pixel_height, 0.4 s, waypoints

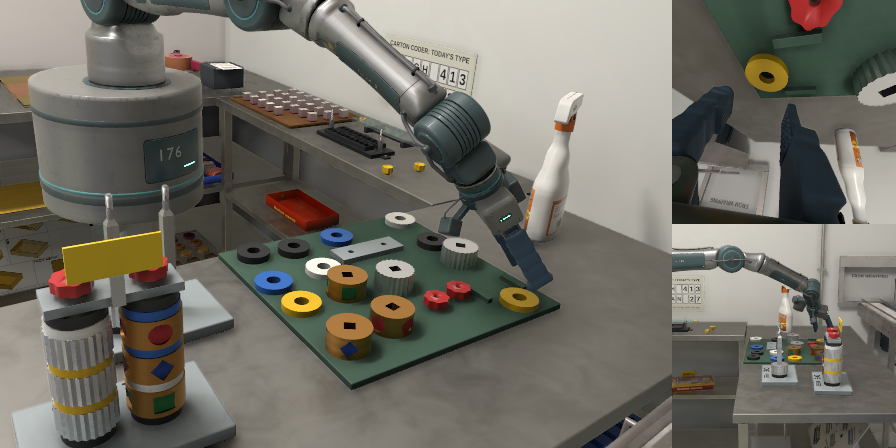R 306 404 831, 57 81 17, -18 -8 98, 60. Camera 477, 3 41 91, 100 -7 0

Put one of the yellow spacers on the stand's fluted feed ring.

R514282028500500500500
